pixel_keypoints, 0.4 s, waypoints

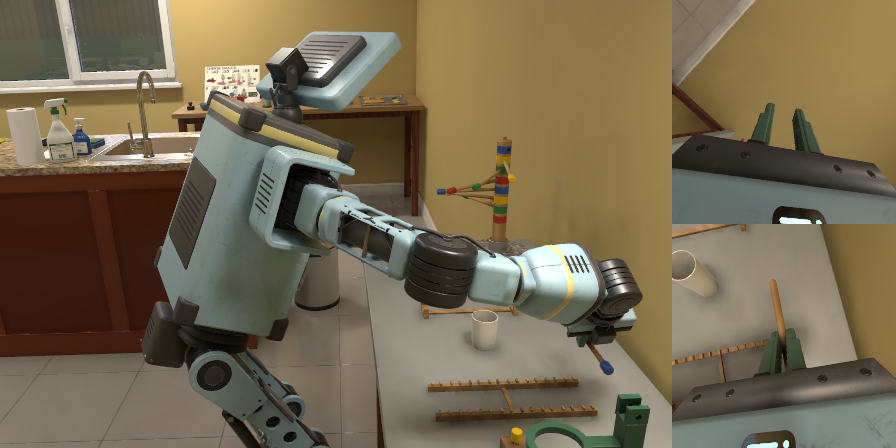R 482 222 1144, 13 58 81, 99 -13 -7, 9. L -170 -297 2184, 84 19 50, 12 -98 16, 27. Base. Camera 732, -3 -94 -34

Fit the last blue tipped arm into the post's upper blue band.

R767509487761562485772556483 L424365500 B500500500
